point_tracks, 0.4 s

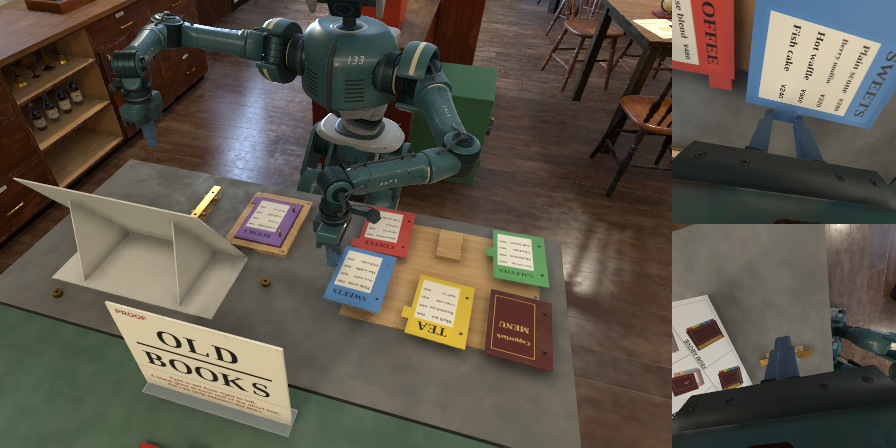R -486 -219 1203, 0 74 68, 29 -65 71, 0. L -4 75 1062, 0 74 67, -32 64 -70, 29. Base. Camera 820, 1 -74 -67
0: (138.5, 98.4, 1.122)
1: (149.5, 142.2, 1.196)
2: (153.8, 138.3, 1.210)
10: (333.6, 216.8, 0.981)
11: (330.1, 262.5, 1.045)
12: (336.7, 248.2, 1.079)
base: (0.000, 0.000, 0.000)

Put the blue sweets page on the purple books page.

0: (138.4, 98.6, 1.122)
1: (149.5, 142.3, 1.196)
2: (153.8, 138.4, 1.211)
10: (310.1, 189.9, 1.038)
11: (310.3, 231.1, 1.111)
12: (313.0, 225.9, 1.125)
